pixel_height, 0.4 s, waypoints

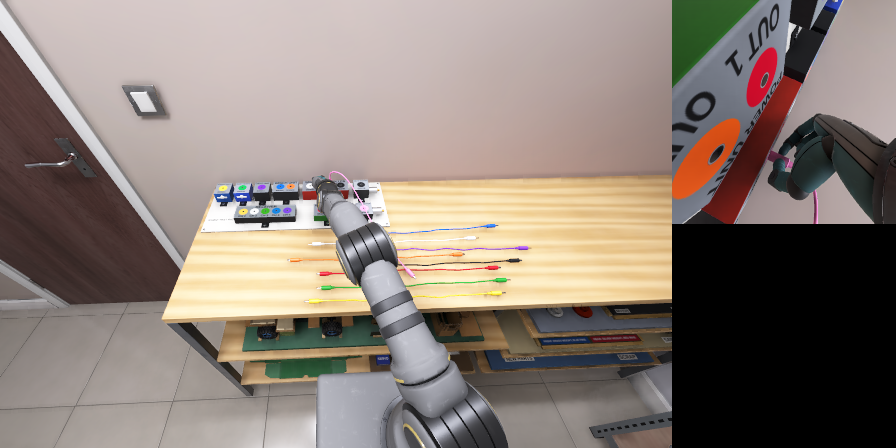R -21 583 744, 46 43 78, -84 -5 53, 3, tips 14 27 91, 15 46 93, 6 37 53. Base. Camera 644, 0 73 68, 100 0 0

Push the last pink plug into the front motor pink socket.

R322171129492493504514t500490501i499513499m500500505 B500500500
